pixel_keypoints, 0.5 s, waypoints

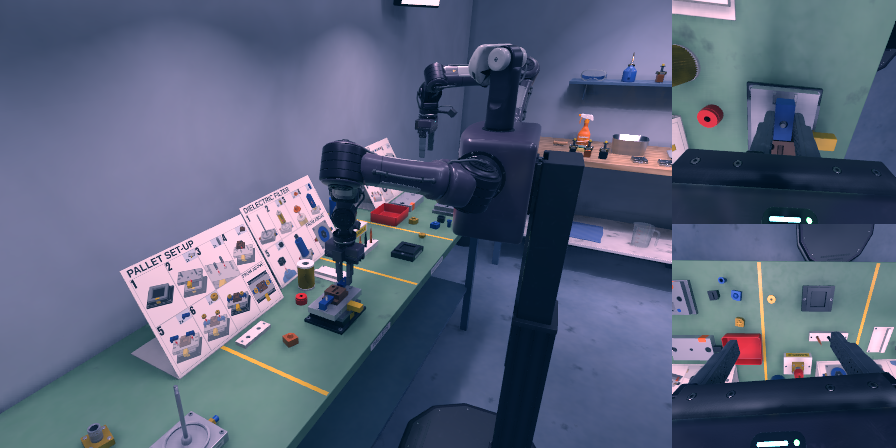R 338 -274 1615, 2 92 39, -43 36 -83, 110. L 26 166 1308, 1 92 40, 86 19 -47, 21. Base. Camera 766, -2 -92 -39

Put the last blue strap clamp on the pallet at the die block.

R591341500 L507532503511586505504582501 B500500500
